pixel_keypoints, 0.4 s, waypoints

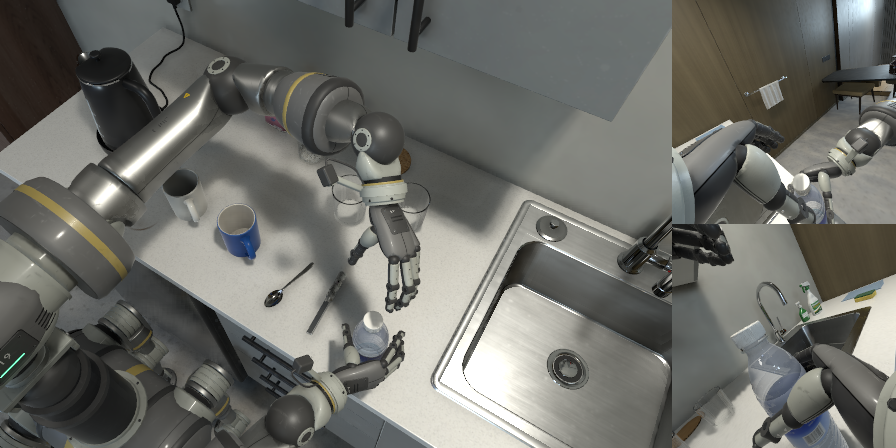R 62 185 852, 18 -60 78, 98 14 -13, 78, tips 13 -7 104, 18 87 105, 4 79 106, -10 84 103, -23 85 88. L 52 82 723, -28 78 56, -55 -60 57, 81, tips 12 9 103, 18 -88 104, 3 -88 105, -10 -89 102, -23 -86 87. Camera 951, 0 -54 -84

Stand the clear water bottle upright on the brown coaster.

R520805432499694440563710438t500496498i500503499m500511499r500506500l500503498 L567464552510545509561601518t500501500i500500500m500500500r500500500l500498500
